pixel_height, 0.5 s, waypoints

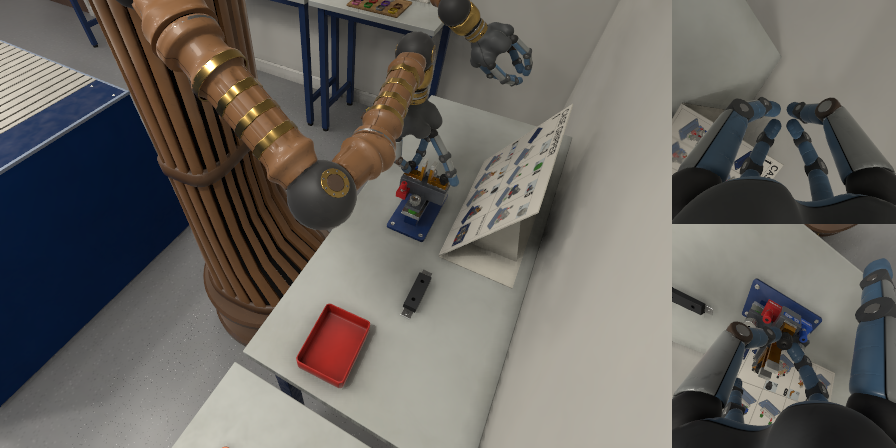R 195 685 756, 11 99 -11, 71 0 71, 18, tips 0 -19 178, 130 0 171, 1 19 178, -126 0 172. L 531 607 1055, 79 60 -8, 32 -29 90, 19, tips 0 19 179, 20 0 179, 0 -19 179, -19 0 179. Base. Camera 845, 0 78 63, 100 0 0

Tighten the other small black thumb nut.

R411162161499564500486t500509495i493500504m499486492r509500504 L517073238500500500501t500501500i500501500m500500500r500500500 B500500500
